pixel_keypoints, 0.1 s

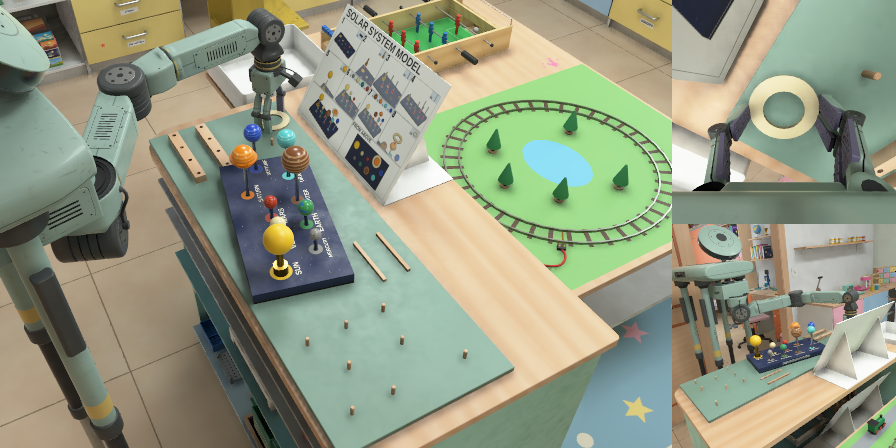R -161 -269 1742, 0 72 69, -40 63 -66, 82. Base. Camera 1029, 0 -73 -69

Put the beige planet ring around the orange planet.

R432275498444323496427352500 B500500500
